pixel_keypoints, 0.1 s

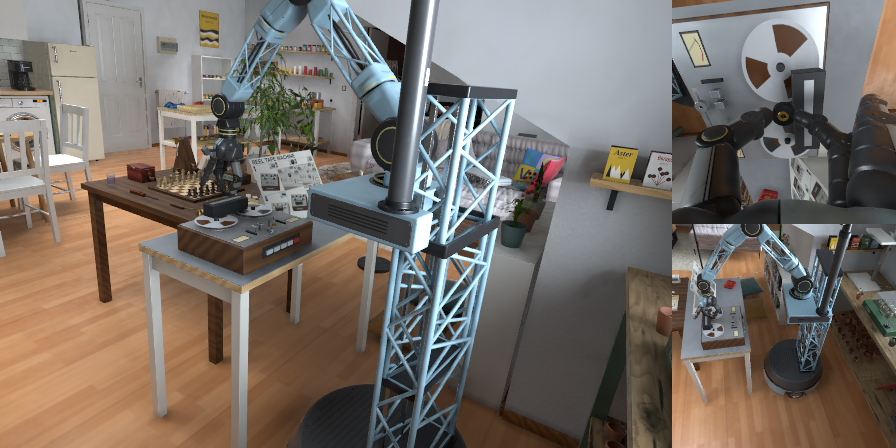R -378 -125 1532, -8 94 32, -76 -27 59, 27, tips 0 -27 175, 30 106 172, 0 23 178, -30 106 172. Base. Camera 630, 8 -94 -33

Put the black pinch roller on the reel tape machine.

R404399499407451502400449494t500511496i500502499m500483494r500502499 B500500500
